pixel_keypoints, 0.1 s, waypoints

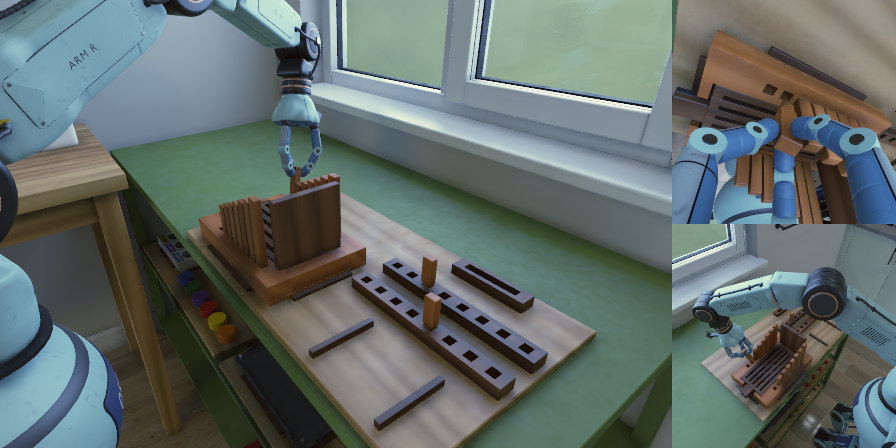R -85 -112 909, -3 99 13, 58 13 -80, 13, tips 0 -13 146, 14 7 146, -13 7 146. Base. Camera 466, -2 -88 -47

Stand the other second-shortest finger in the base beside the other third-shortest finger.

R457335493456425493461425504t500502499i494498498m506498497 B499500500
